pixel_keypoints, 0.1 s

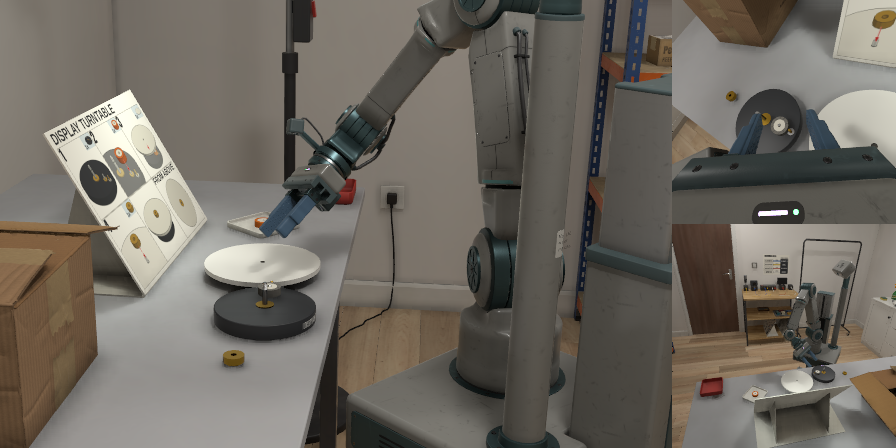R -95 7 1501, -61 73 -30, -46 -1 89, 56. Base. Camera 580, 2 -95 -30

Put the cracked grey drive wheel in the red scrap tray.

R474423476447523487423511478 B500500500
